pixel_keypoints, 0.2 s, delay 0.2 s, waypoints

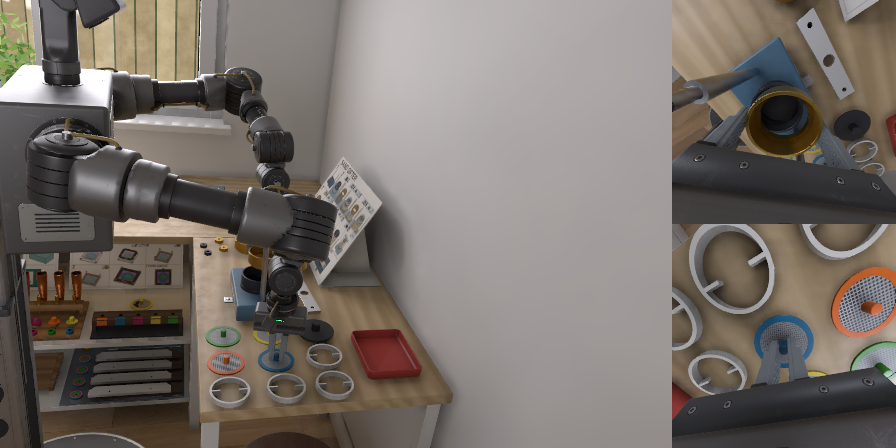R -134 295 1261, -13 91 39, -99 -12 -5, 12. L -180 77 1444, -12 91 39, 86 30 -42, 91. Base. Camera 1556, 13 -91 -39

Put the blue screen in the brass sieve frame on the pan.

R444625500444693500435692500 L427490505439563506409544503 B500500500
